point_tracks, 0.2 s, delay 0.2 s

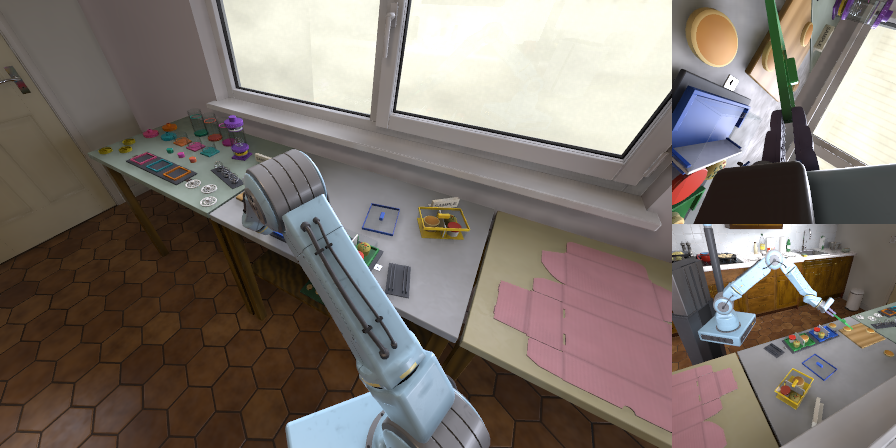R -219 -61 887, -14 -21 97, -50 -83 -25, 9. Base. Head -18 42. Camera 1462, 0 -74 -67
0: (263.5, 210.4, 0.771)
1: (270.3, 208.0, 0.891)
2: (265.4, 200.6, 0.884)
base: (0.000, 0.000, 0.000)
head: (-0.314, 0.732)

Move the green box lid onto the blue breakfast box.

0: (271.1, 214.8, 0.757)
1: (276.3, 210.7, 0.876)
2: (272.8, 205.4, 0.871)
